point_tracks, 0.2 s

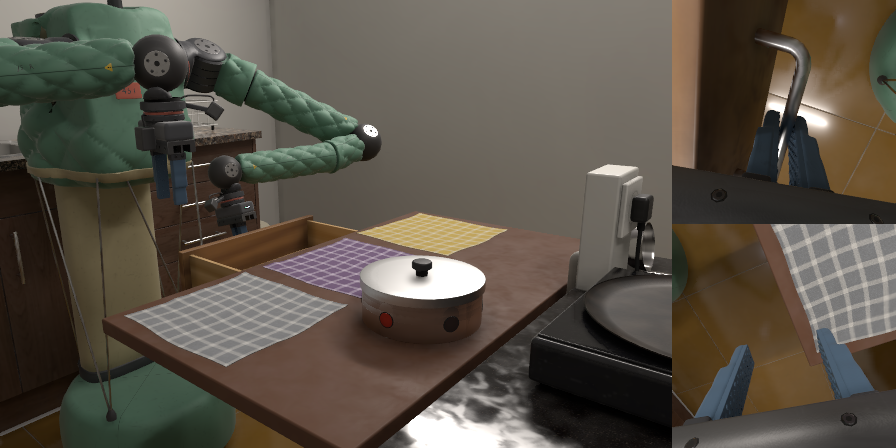R -273 -50 940, 2 97 26, 65 19 -74, 55. L -243 67 1496, 23 97 7, -72 12 68, 10. Base. Camera 1146, -2 -97 -26
0: (163.5, 120.0, 0.909)
1: (161.0, 189.9, 0.968)
2: (180.4, 196.6, 0.912)
10: (232.1, 204.2, 1.487)
11: (239.6, 249.0, 1.506)
12: (246.5, 248.0, 1.486)
base: (0.000, 0.000, 0.000)

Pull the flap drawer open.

0: (163.5, 119.9, 0.909)
1: (161.1, 189.9, 0.968)
2: (180.5, 196.6, 0.913)
10: (232.0, 204.2, 1.487)
11: (237.0, 249.3, 1.515)
12: (249.3, 247.5, 1.477)
